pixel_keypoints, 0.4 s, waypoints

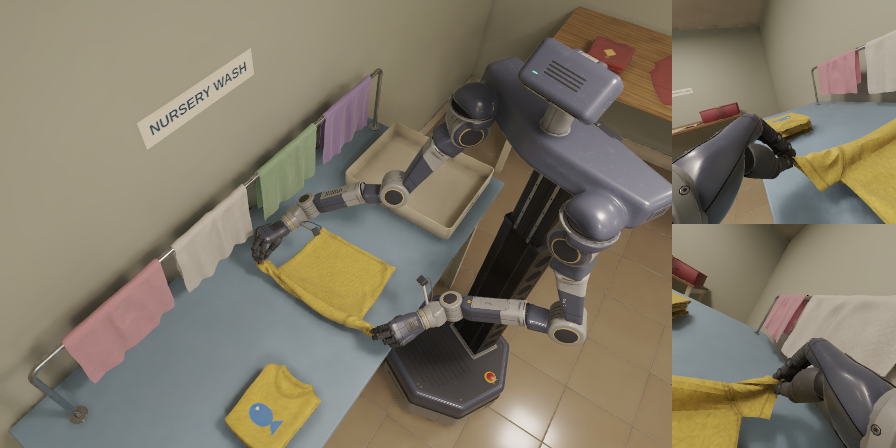R -247 114 1581, -45 84 30, -64 -7 -76, 0, tips 14 37 126, 24 50 125, 5 51 127, -10 43 56, -22 42 51. L 117 323 1429, -72 41 57, 57 -12 81, 0, tips 13 -40 125, 24 -50 126, 7 -50 126, -10 -43 56, -22 -42 51. Base. Camera 2218, 3 -61 -79

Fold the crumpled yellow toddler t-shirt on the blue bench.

R438507499425552499420552499t503525491i497491496m500489494r500500500l501499501 L570646500539662500536665500t503487496i498507498m499505498r500501500l500500500 B500500500
